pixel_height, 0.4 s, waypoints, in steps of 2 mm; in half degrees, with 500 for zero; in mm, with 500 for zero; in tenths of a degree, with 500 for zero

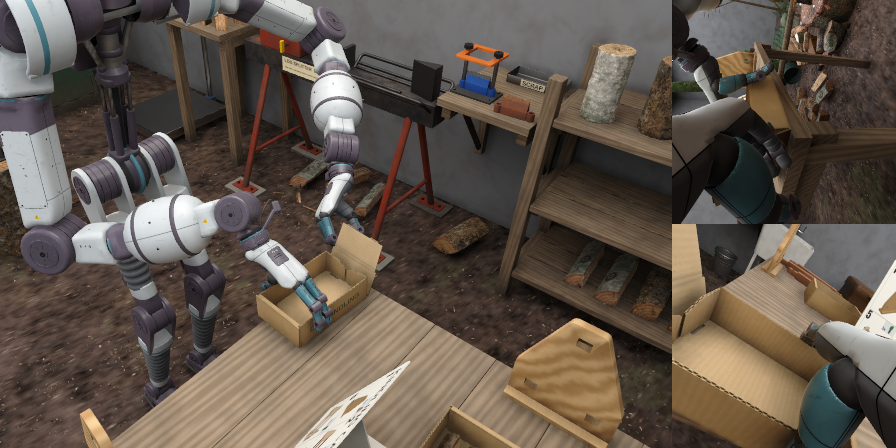R -79 950 907, 9 99 -8, 72 -13 -69, 119, tips 22 -39 135, 29 156 134, 5 152 138. L 54 937 1118, 54 65 -54, 68 5 73, 34, tips 21 -31 153, 30 -85 154, 6 -84 155. Base. Camera 1772, 1 62 79, 100 -1 0

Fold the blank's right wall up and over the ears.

R293309407500498500500t498503502i501492505m500500500 L356237443498501520500t501501500i500500500m499498500 B500500500
